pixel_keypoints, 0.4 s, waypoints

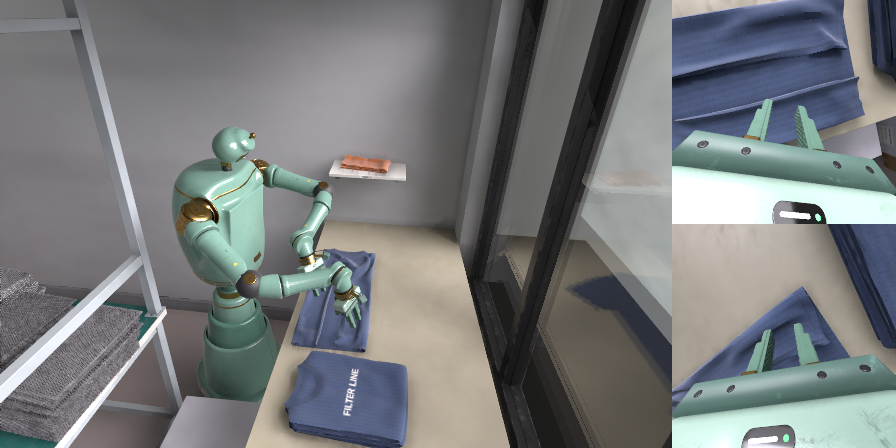R 69 347 1431, 29 84 45, -52 54 -67, 29. L -65 264 1574, 33 93 15, -57 33 -75, 33. Base. Camera 1877, 1 -88 -47

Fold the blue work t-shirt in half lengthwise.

R509621486521653486519667479 L454588463457637447470631437 B500500500
